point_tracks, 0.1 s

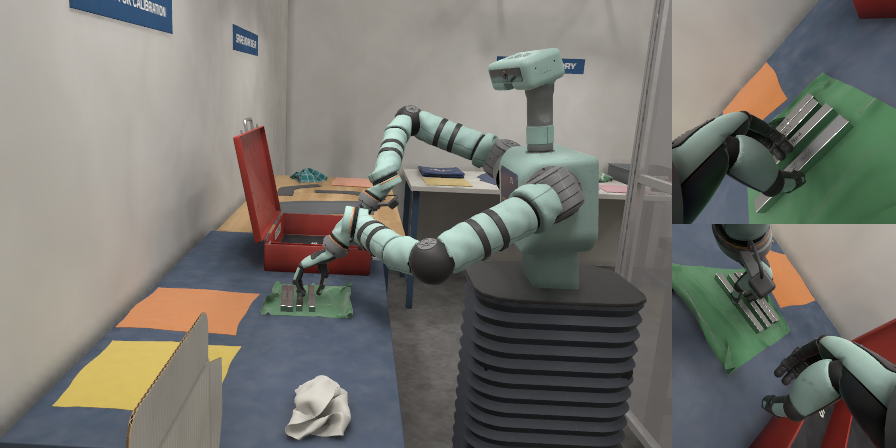R 46 62 1627, 4 97 24, -98 9 -20, 24, tips 13 21 104, 18 58 105, 3 58 105. L -60 164 1490, -4 97 23, 100 3 5, 25, tips 13 -22 104, 18 -59 105, 3 -59 106. Base. Camera 528, 4 -97 -23
0: (350.4, 202.3, 1.598)
1: (360.0, 245.2, 1.631)
2: (344.1, 246.9, 1.622)
3: (0.013, 0.021, 0.104)
4: (0.018, 0.058, 0.105)
5: (0.003, 0.058, 0.105)
10: (312.0, 242.5, 1.463)
11: (319.6, 289.9, 1.492)
12: (301.4, 289.4, 1.489)
13: (0.013, -0.022, 0.104)
14: (0.018, -0.059, 0.105)
15: (0.003, -0.059, 0.106)
base: (0.000, 0.000, 0.000)

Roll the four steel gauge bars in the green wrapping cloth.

0: (350.2, 202.3, 1.598)
1: (359.9, 245.3, 1.631)
2: (343.9, 246.9, 1.622)
4: (0.018, 0.057, 0.105)
5: (0.004, 0.057, 0.105)
10: (310.3, 242.3, 1.463)
11: (319.9, 289.7, 1.492)
12: (297.8, 289.1, 1.489)
13: (0.013, -0.017, 0.104)
14: (0.018, -0.067, 0.105)
15: (0.003, -0.063, 0.105)
